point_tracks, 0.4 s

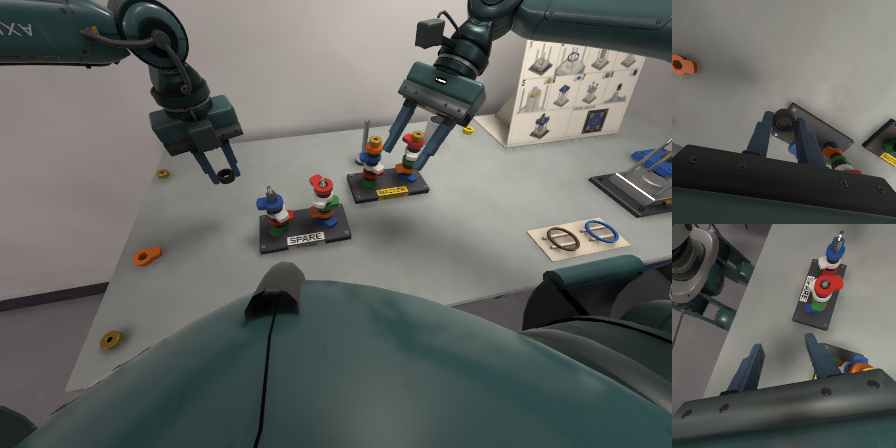R 116 -119 379, -44 79 43, -66 -61 44, 54. L -211 -97 423, 0 58 81, 85 -43 31, 29. Base. Head -11 53. Camera 427, 0 -60 -80
0: (449.8, 76.7, 0.328)
1: (421.5, 163.2, 0.363)
2: (386.6, 142.8, 0.396)
10: (189.9, 108.2, 0.325)
11: (236.2, 167.2, 0.430)
12: (210.1, 176.4, 0.415)
base: (0.000, 0.000, 0.000)
head: (-0.199, 0.932)

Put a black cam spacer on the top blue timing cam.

0: (449.7, 76.8, 0.328)
1: (421.5, 163.3, 0.363)
2: (386.6, 142.9, 0.396)
10: (235.4, 102.0, 0.289)
11: (266.2, 171.3, 0.389)
12: (255.1, 175.5, 0.383)
head: (-0.201, 0.929)
